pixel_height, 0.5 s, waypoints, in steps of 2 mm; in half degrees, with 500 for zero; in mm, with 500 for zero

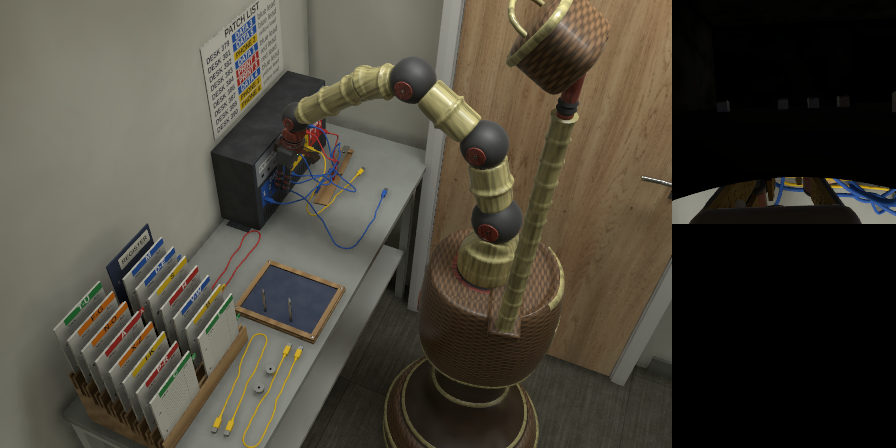R -162 1392 1573, -18 98 10, 42 -1 91, 13. Camera 2308, 0 71 71, 100 0 0

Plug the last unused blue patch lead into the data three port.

R283183458500500501511
